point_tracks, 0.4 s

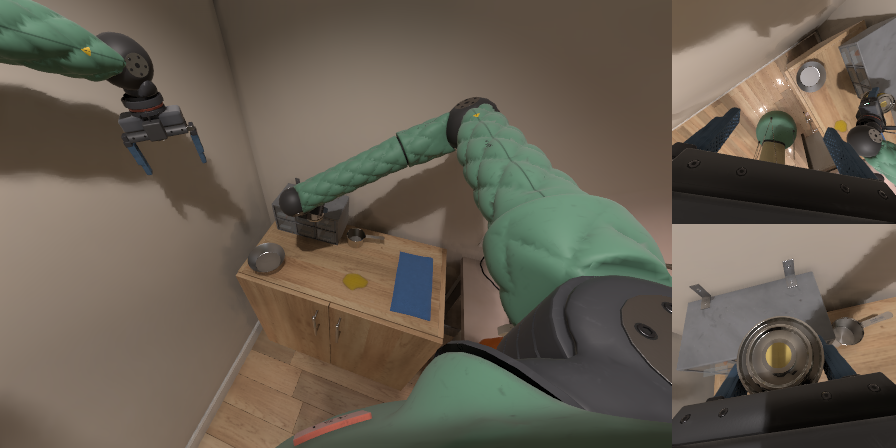R -79 -61 941, 23 2 97, 95 23 -23, 73. L -387 -148 596, -1 70 71, 90 -31 31, 110. Camera 850, 0 -70 -71
0: (303.2, 204.0, 0.824)
1: (303.2, 204.5, 0.952)
2: (325.7, 209.8, 0.931)
10: (148.5, 111.1, 0.511)
11: (203.6, 155.8, 0.617)
12: (144.5, 168.3, 0.576)

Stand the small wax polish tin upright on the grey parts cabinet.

0: (312.8, 189.7, 0.892)
1: (312.7, 192.0, 1.018)
2: (331.5, 196.2, 0.999)
10: (148.7, 111.8, 0.511)
11: (203.8, 156.3, 0.617)
12: (144.8, 168.9, 0.577)
